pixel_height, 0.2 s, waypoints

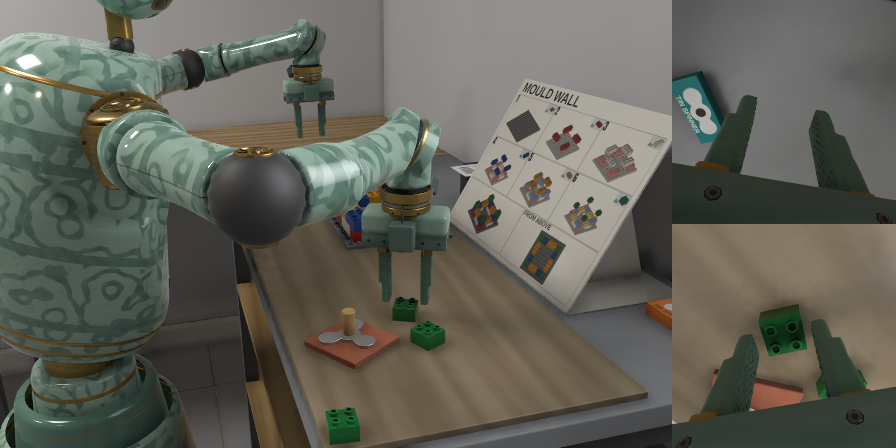R 82 413 855, 0 100 -1, 97 0 -24, 41. L -71 344 1593, 1 100 -1, 97 -1 22, 41. Base. Camera 459, -1 34 94, 100 3 0

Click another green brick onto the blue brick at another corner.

R404300033 L310131115 B500500500
